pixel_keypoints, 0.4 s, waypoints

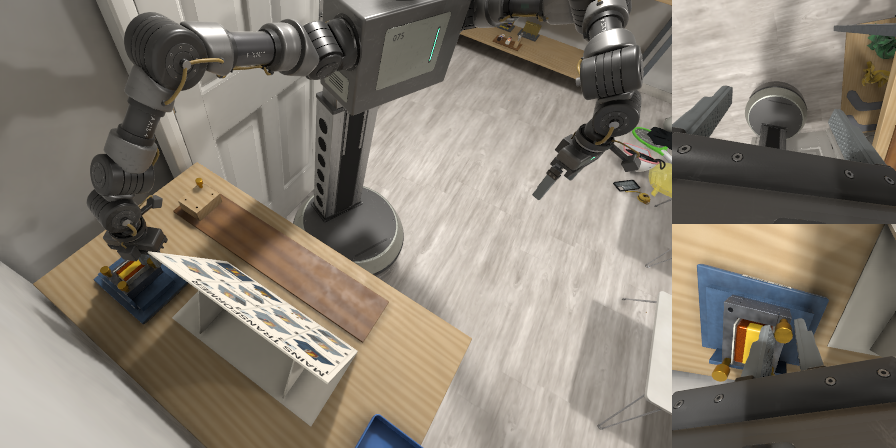R -444 87 884, -7 57 82, 99 16 -2, 25. L 516 -95 866, -7 57 82, -84 42 -36, 110. Base. Camera 901, 7 -57 -82

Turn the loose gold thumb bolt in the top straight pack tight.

R297512500304554495328551505 L748382500 B500500500
